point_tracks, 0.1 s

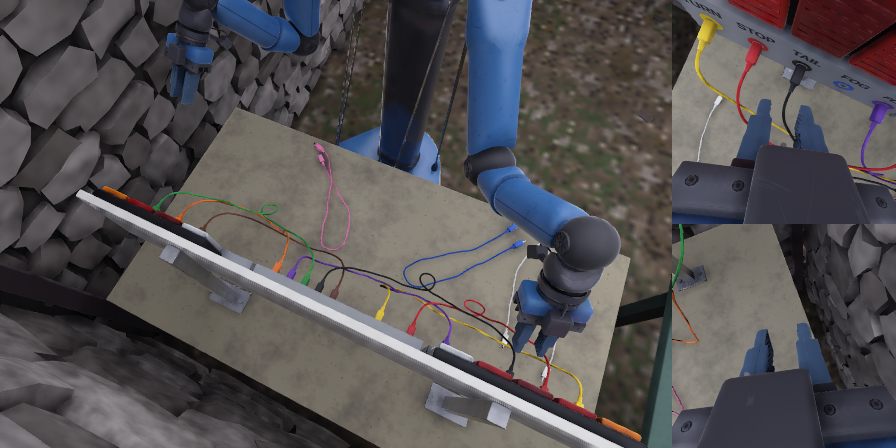R -359 -301 946, -35 79 51, -81 -53 26, 26. L 327 203 686, -6 79 61, -98 -16 11, 26. Base. Camera 1042, -5 -37 -93
0: (190.1, 41.9, 0.886)
1: (188.3, 98.5, 0.940)
2: (174.1, 89.6, 0.952)
10: (556.1, 294.3, 0.614)
11: (514.3, 340.4, 0.689)
12: (542.7, 345.6, 0.684)
base: (0.000, 0.000, 0.000)

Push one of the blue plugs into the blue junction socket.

0: (190.0, 42.0, 0.886)
1: (188.2, 98.5, 0.940)
2: (174.0, 89.7, 0.952)
10: (543.2, 279.2, 0.650)
11: (514.4, 327.4, 0.725)
12: (540.1, 324.5, 0.725)
